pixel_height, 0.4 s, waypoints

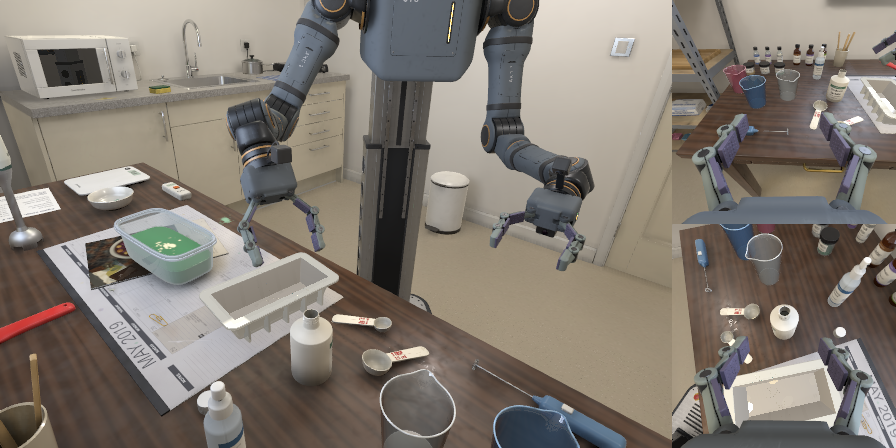R -66 324 534, 32 75 -58, -88 0 -48, 90. L 313 322 550, -62 28 -73, -76 0 64, 92. Camera 501, 1 45 89, 100 -2 0

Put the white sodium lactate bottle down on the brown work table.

done
